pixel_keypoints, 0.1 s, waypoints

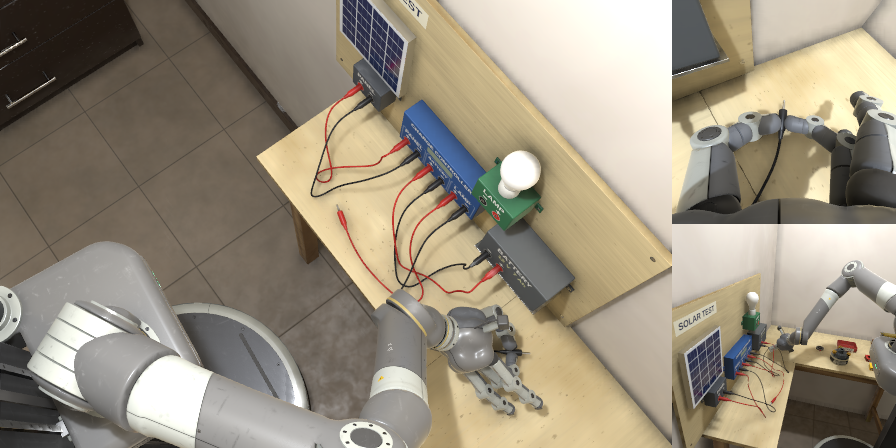R 323 235 1334, 78 28 56, 0 89 -45, 3, tips 0 -16 158, 30 95 177, 0 11 160, -30 95 176. Base. Camera 1388, 0 -30 -95

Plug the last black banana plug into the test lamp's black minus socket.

R628685449674697451675712452t500515490i500496501m500478487r500496502 B500500500
